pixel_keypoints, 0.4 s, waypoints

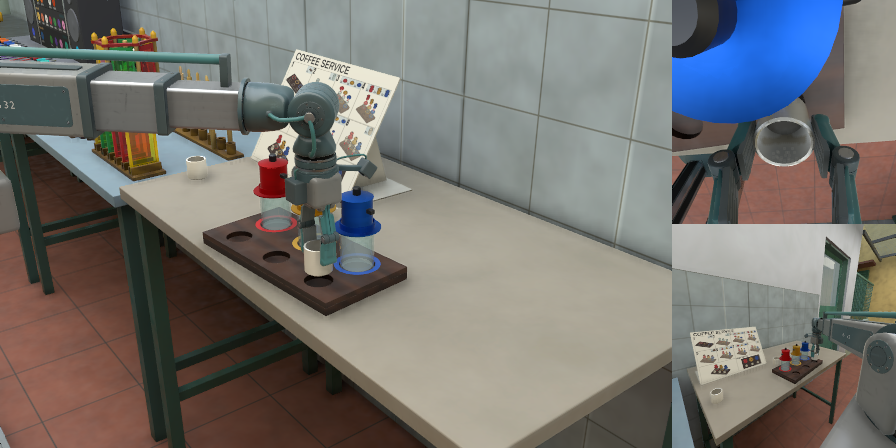R -29 41 1156, 2 91 41, 55 33 -77, 45. Base. Camera 585, -2 -91 -41

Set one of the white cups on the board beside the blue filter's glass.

R479451507472544504491564510
